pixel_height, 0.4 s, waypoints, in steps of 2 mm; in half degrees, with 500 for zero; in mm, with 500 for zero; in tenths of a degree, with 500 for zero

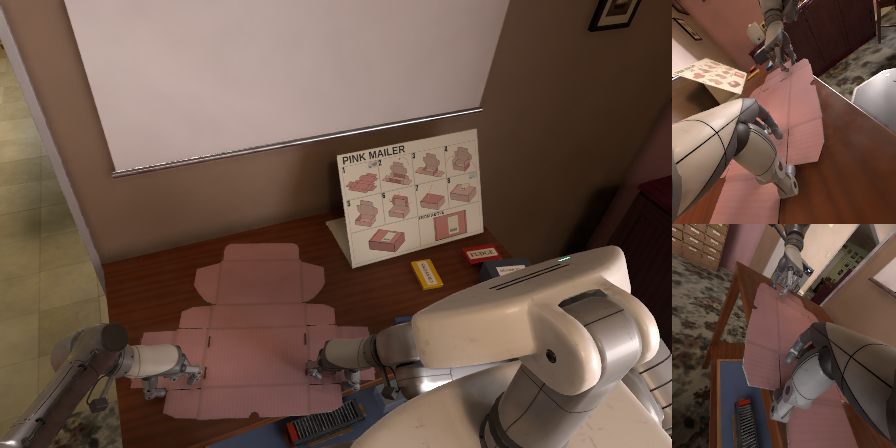R 47 976 546, -13 99 4, -95 -13 27, 28, tips 14 20 124, 17 80 123, 6 47 80, -10 44 71. L -274 976 521, 12 99 5, -90 13 -41, 28, tips 14 -20 124, 17 -80 124, 6 -47 80, -11 -43 71. Base. Camera 1745, 4 68 73, 100 -6 0

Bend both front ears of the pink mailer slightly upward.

R326381385500500501488t500502501i500500500m500500499r500500500 L180386387500500499488t501498499i500500500m500500500r500500500 B500500500
